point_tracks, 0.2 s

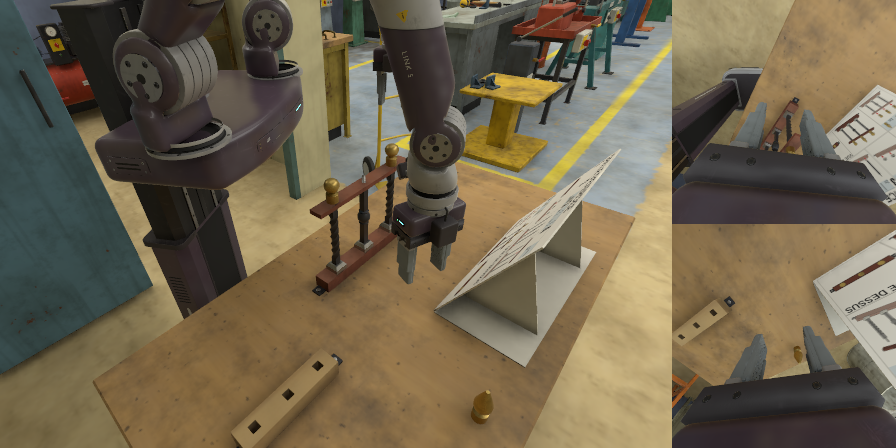R 139 69 596, 5 80 60, 90 -30 32, 52. L 144 -314 936, 4 81 59, 92 21 -34, 48. Base. Camera 629, -5 -80 -60
0: (428.9, 204.0, 0.524)
1: (402.4, 273.2, 0.584)
2: (439.4, 258.3, 0.607)
10: (394.4, 47.7, 0.865)
11: (405.1, 100.4, 0.924)
12: (378.9, 97.9, 0.947)
base: (0.000, 0.000, 0.000)

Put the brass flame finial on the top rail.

0: (446.4, 229.7, 0.512)
1: (423.3, 302.6, 0.564)
2: (449.5, 277.7, 0.602)
10: (394.4, 47.7, 0.864)
11: (405.1, 100.3, 0.924)
12: (379.0, 97.9, 0.947)
